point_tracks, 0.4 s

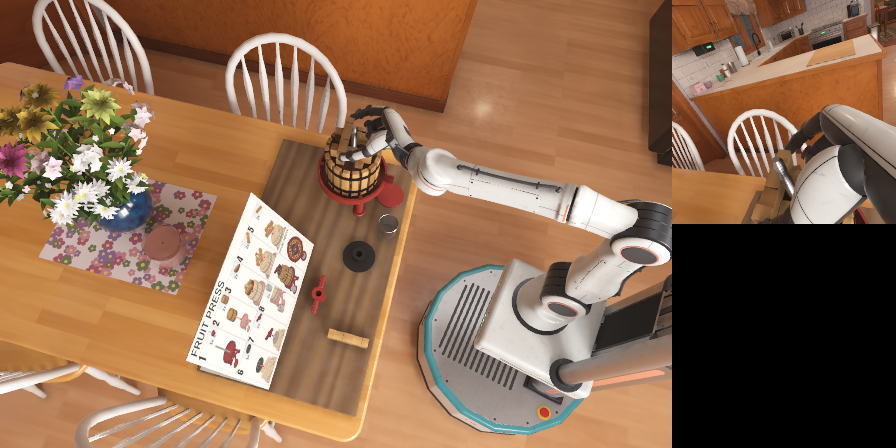R 39 -230 1235, -79 5 62, 24 -90 38, 72, tips 21 3 177, 21 129 178, 9 64 89, -14 61 80, -31 59 73. Base. Camera 2086, 0 -40 -92
0: (389.4, 126.6, 1.161)
1: (345.9, 149.5, 1.218)
2: (353.9, 120.3, 1.252)
3: (0.021, 0.003, 0.177)
4: (0.021, 0.129, 0.178)
5: (0.009, 0.064, 0.089)
6: (-0.014, 0.061, 0.080)
7: (-0.031, 0.059, 0.073)
base: (0.000, 0.000, 0.000)

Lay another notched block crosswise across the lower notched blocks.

0: (388.4, 126.7, 1.160)
1: (346.1, 148.0, 1.221)
2: (352.6, 123.5, 1.250)
3: (0.021, 0.018, 0.178)
4: (0.022, 0.113, 0.179)
6: (-0.015, 0.061, 0.079)
7: (-0.030, 0.058, 0.073)
